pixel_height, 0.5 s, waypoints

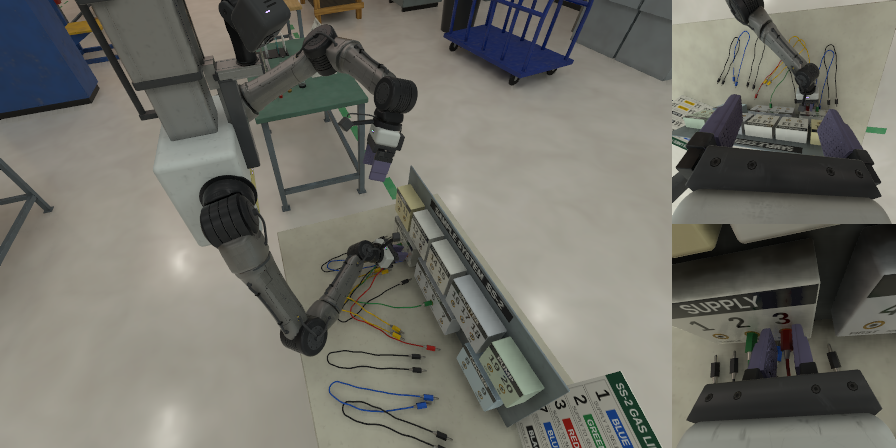R 173 945 692, 83 47 30, 33 0 -94, 22. L 63 509 641, -27 92 -29, -8 28 96, 94. Base. Camera 1033, -5 74 67, 100 6 0

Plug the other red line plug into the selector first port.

R399257112501505500506 B500500500
